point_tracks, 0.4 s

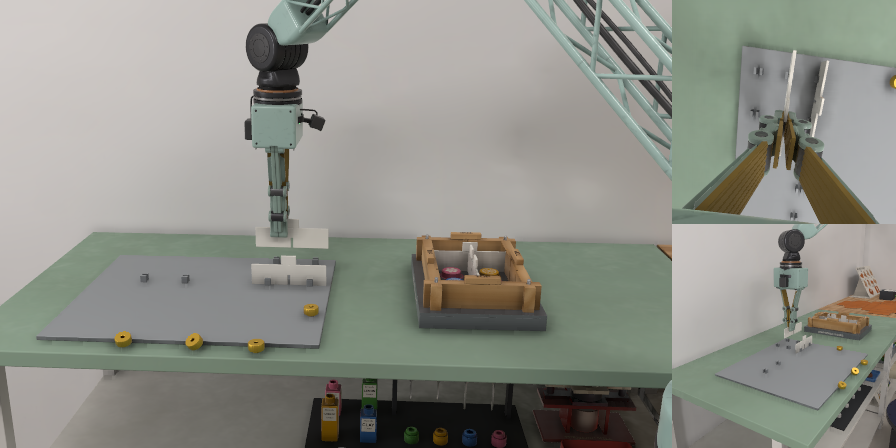R -110 2 1447, -1 95 30, -7 30 -95, 3. Base. Camera 530, 0 -96 -29
0: (277.7, 163.9, 1.411)
1: (279.3, 222.5, 1.458)
2: (277.6, 226.0, 1.436)
base: (0.000, 0.000, 0.000)

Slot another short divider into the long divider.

0: (304.3, 139.7, 1.383)
1: (305.3, 200.5, 1.429)
2: (304.1, 203.4, 1.410)
